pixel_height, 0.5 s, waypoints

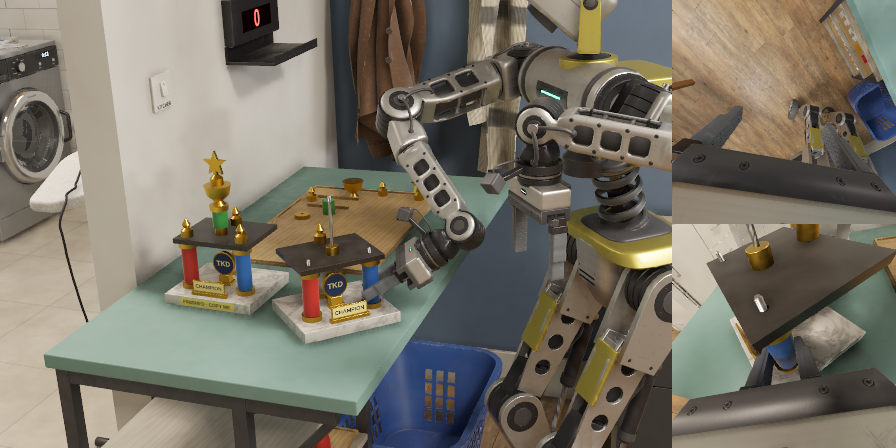R 25 737 1691, -85 53 4, 5 0 100, 29. L 274 564 1386, 0 100 0, -26 0 96, 110. Base. Camera 793, -2 34 94, 100 5 0

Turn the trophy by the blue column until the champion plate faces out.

R366285055500505500471 L536256229500500500500 B500500500
